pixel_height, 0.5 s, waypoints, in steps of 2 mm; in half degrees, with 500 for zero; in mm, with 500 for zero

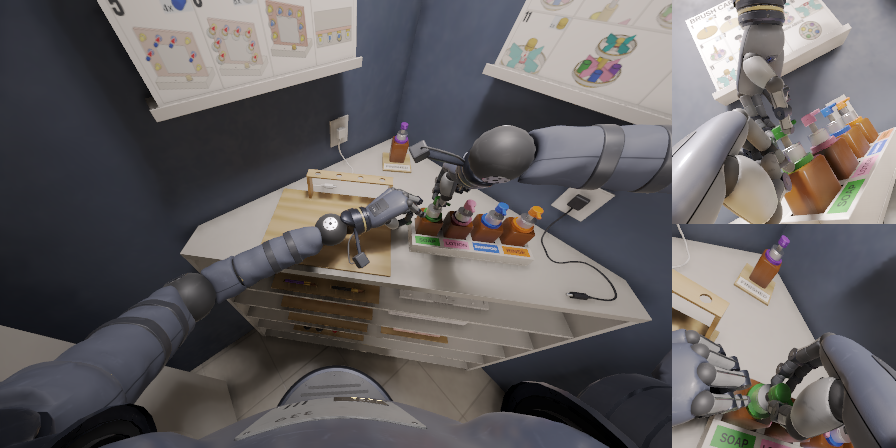R 239 378 371, 1 100 0, 29 -1 96, 13, tips 15 33 123, 24 61 125, 6 61 125, -10 43 56, -22 42 51. L 204 426 366, 82 53 22, -48 85 -23, 0, tips 21 -44 80, 16 -54 126, 6 -44 74, -10 -41 66, -22 -39 60. Camera 1394, 0 78 62, 100 0 0

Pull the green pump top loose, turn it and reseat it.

R440197511500500500488t501510497i498494499m500496498r500500500l500500499 L418219475498500503500t500500500i502510496m500500500r500501501l500500500
